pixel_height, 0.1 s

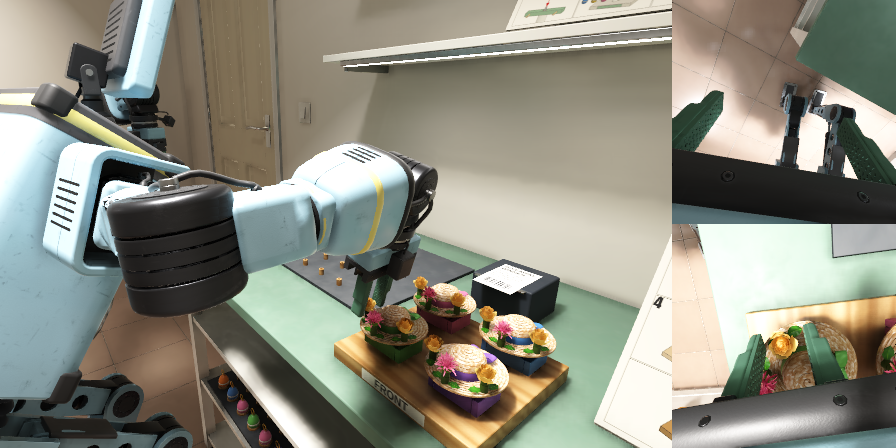R 52 314 565, -18 97 18, 73 1 69, 37. L -509 202 1092, 0 100 0, 79 0 -61, 110. Base. Camera 407, 0 31 95, 100 0 0

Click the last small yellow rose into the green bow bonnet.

R368296103 B500500500
